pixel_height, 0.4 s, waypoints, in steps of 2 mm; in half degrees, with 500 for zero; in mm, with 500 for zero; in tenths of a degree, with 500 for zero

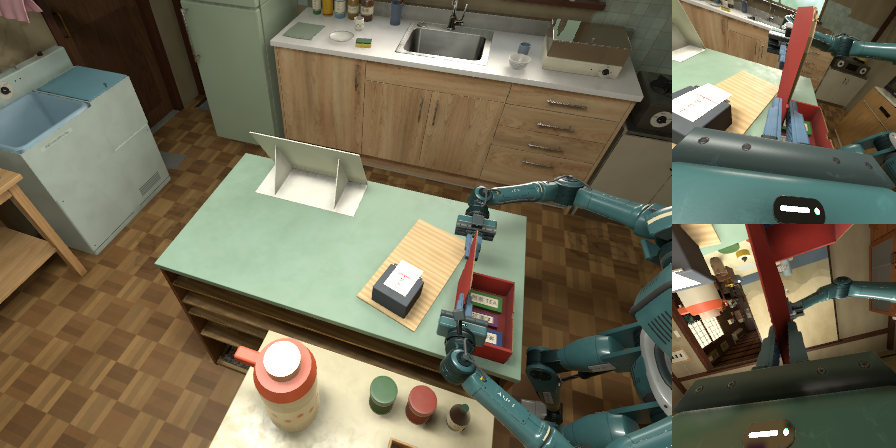R 384 890 690, -29 19 -94, 95 -5 -31, 13. L 333 892 543, 33 18 93, 94 -5 -33, 8. Base. Camera 1945, 0 74 67, 100 1 0

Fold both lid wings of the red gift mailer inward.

R473248522515499495525 L463299526500498500492 B500500500
